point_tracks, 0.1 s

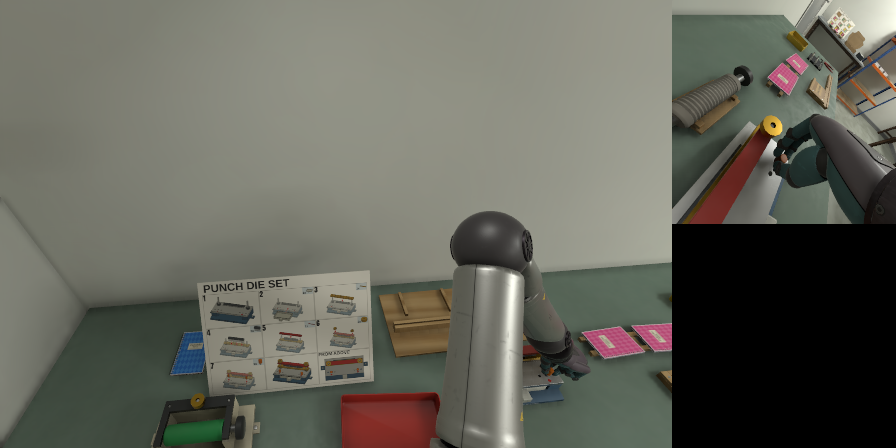R 536 363 801, 0 80 61, 98 -12 15, 5, tips 15 36 124, 24 54 125, 6 58 125, -10 43 56, -22 42 51. Base. Camera 845, 0 -79 -61
0: (569.9, 340.6, 0.728)
1: (544.4, 368.9, 0.799)
2: (553.1, 367.1, 0.803)
3: (0.015, 0.036, 0.124)
4: (0.024, 0.054, 0.125)
5: (0.006, 0.058, 0.125)
6: (-0.010, 0.043, 0.056)
7: (-0.022, 0.042, 0.051)
base: (0.000, 0.000, 0.000)

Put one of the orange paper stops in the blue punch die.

0: (568.6, 340.3, 0.730)
1: (544.1, 368.4, 0.801)
2: (551.2, 366.9, 0.804)
3: (0.015, 0.047, 0.121)
4: (0.023, 0.051, 0.123)
5: (0.006, 0.051, 0.123)
6: (-0.011, 0.042, 0.056)
